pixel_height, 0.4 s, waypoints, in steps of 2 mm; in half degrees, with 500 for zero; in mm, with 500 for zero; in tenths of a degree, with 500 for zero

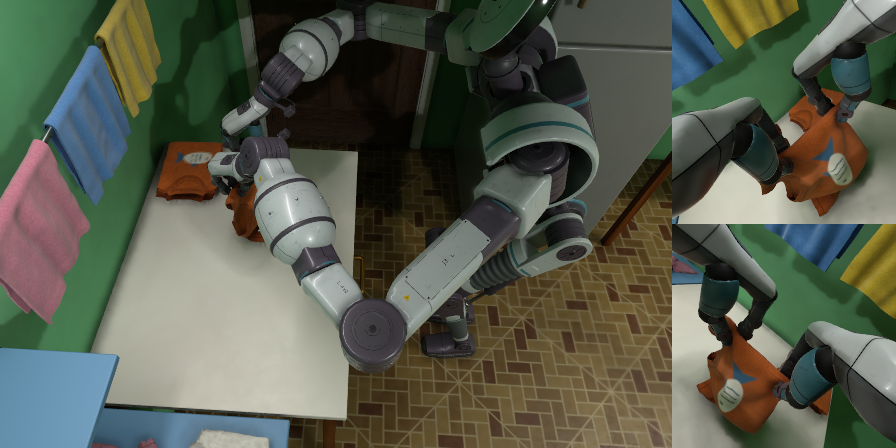R -238 985 945, -5 99 -10, -97 -7 -23, 2, tips 21 37 153, 28 59 154, 5 60 154. L -247 984 826, -3 99 11, 93 7 -37, 1, tips 22 -38 153, 29 -60 154, 7 -59 154. Base. Camera 1963, 1 81 59, 100 -1 0

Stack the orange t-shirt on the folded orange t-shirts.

R242154490500500501498t503528491i501483492m501492496 L234188490500500500499t502473491i499518492m500508496 B504468500
